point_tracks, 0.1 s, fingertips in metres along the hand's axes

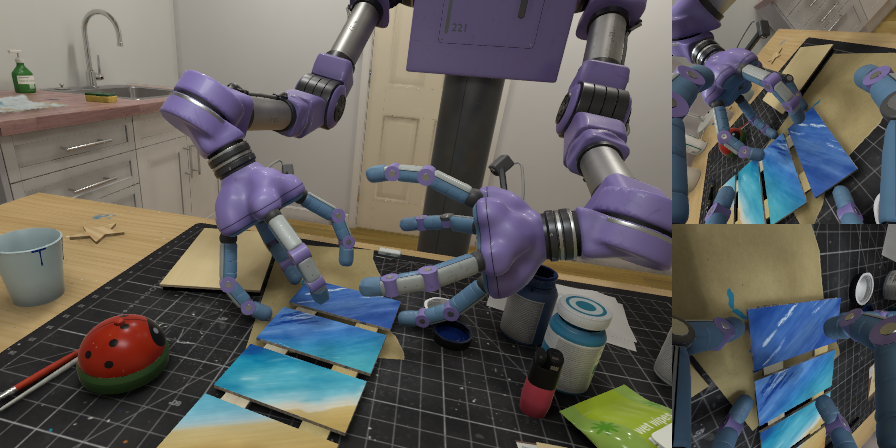R -46 83 575, 48 86 19, 33 3 -94, 118, tips 0 -69 179, 69 0 178, 0 69 178, -68 0 178. L 80 35 543, -91 11 41, 35 -33 88, 191, tips 0 106 179, 105 0 179, 0 -105 179, -104 0 179. Camera 1124, 7 -92 -37
0: (260.1, 208.2, 0.552)
1: (292.2, 273.9, 0.640)
2: (316.9, 289.7, 0.510)
3 thumb: (0.000, -0.069, 0.179)
4 index: (0.069, 0.000, 0.178)
5 middle: (0.000, 0.069, 0.178)
6 ring: (-0.068, 0.000, 0.178)
10: (488.6, 240.4, 0.495)
11: (409.0, 223.2, 0.636)
12: (373.4, 285.5, 0.451)
13 thumb: (0.000, 0.106, 0.179)
14 index: (0.105, 0.000, 0.179)
15 middle: (0.000, -0.105, 0.179)
16 ring: (-0.104, 0.000, 0.179)

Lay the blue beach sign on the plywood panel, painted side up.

0: (264.0, 209.0, 0.552)
1: (295.7, 275.0, 0.639)
2: (320.9, 290.7, 0.509)
3 thumb: (0.000, -0.068, 0.180)
6 ring: (-0.070, 0.000, 0.179)
10: (483.4, 238.9, 0.496)
11: (405.1, 221.8, 0.637)
12: (367.7, 283.6, 0.452)
13 thumb: (0.000, 0.106, 0.178)
14 index: (0.106, 0.000, 0.179)
15 middle: (0.000, -0.106, 0.179)
16 ring: (-0.107, 0.000, 0.179)
